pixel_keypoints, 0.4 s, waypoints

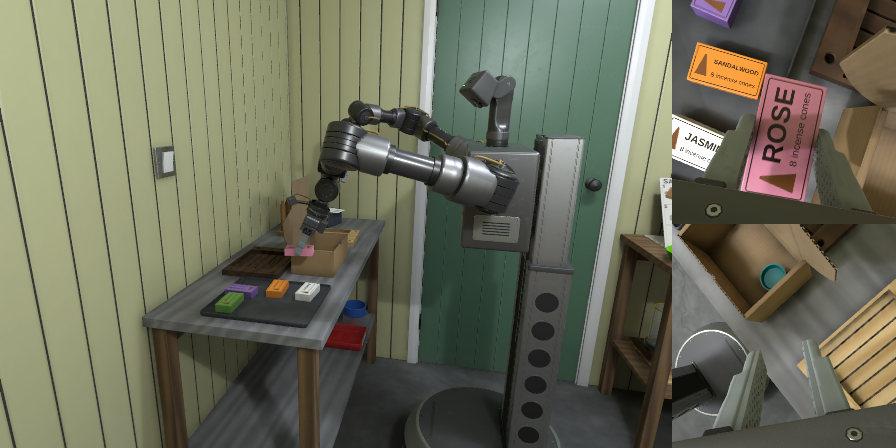R 14 -173 1634, -19 97 -16, -74 -3 67, 30. L -112 75 1298, -42 87 26, 9 -25 96, 44. Base. Camera 522, 0 -97 -25

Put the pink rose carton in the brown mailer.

R508389500 L497468603484510600480517612 B500500500
